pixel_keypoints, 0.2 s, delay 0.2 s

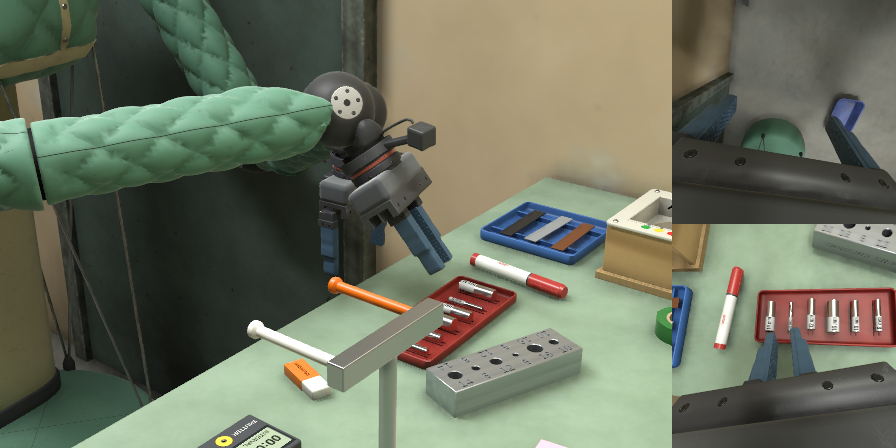R 118 40 1127, 56 83 8, -41 36 -84, 17. L 28 39 1396, 1 92 40, -57 33 -75, 110. Camera 1355, -1 -92 -39

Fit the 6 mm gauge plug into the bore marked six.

R544434519610550497593567501 L518423500492563500542516500
